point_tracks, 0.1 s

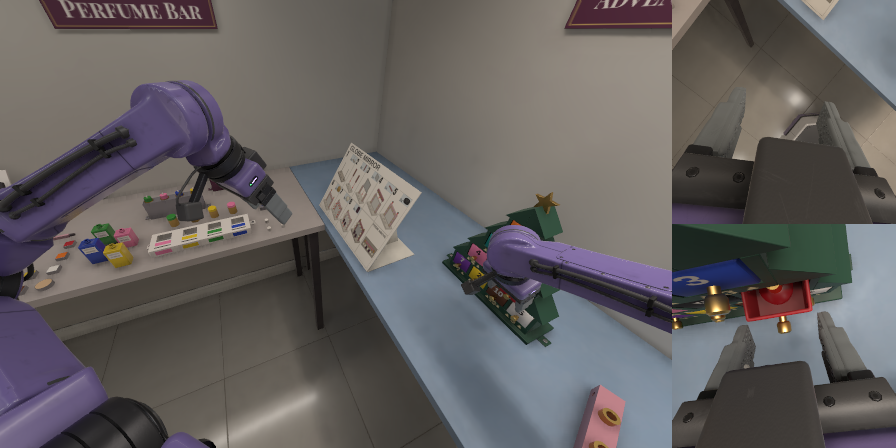R 413 168 587, 43 58 69, 39 57 -72, 64. L -129 -31 470, 28 46 84, 80 37 -47, 72. Base. Camera 1468, 0 -78 -62
0: (509.5, 271.0, 0.504)
1: (491.4, 280.0, 0.617)
2: (522.6, 307.2, 0.557)
10: (227.4, 166.0, 0.369)
11: (284.9, 215.3, 0.448)
12: (252.8, 198.9, 0.492)
base: (0.000, 0.000, 0.000)

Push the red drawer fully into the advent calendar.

0: (507.1, 272.4, 0.503)
1: (489.4, 281.2, 0.616)
2: (520.5, 308.6, 0.556)
10: (227.6, 166.0, 0.369)
11: (285.0, 215.2, 0.448)
12: (252.9, 198.8, 0.492)
